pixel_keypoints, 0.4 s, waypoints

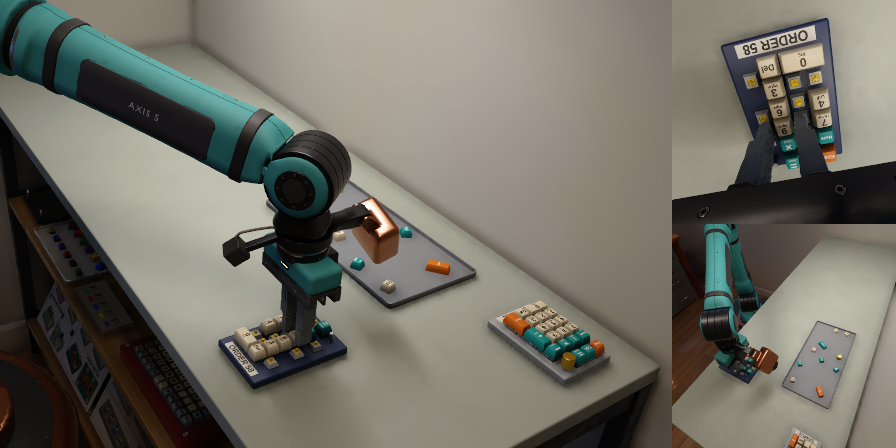R -51 135 982, -9 86 51, -56 -46 69, 22. Camera 658, 8 -86 -51

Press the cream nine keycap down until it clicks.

R465528493468659494452632494
